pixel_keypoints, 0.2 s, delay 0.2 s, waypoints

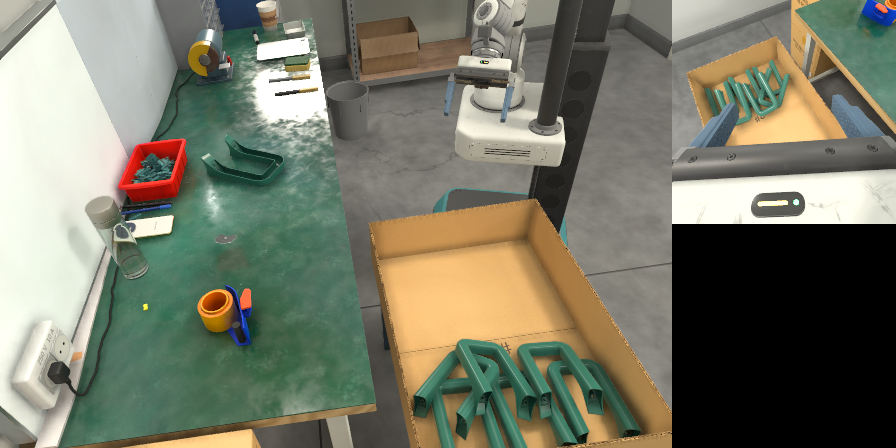R 305 -244 1075, -22 97 -12, -94 -18 29, 110. Camera 1143, -11 -73 -67

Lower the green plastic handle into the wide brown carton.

R621263528641341528582333531
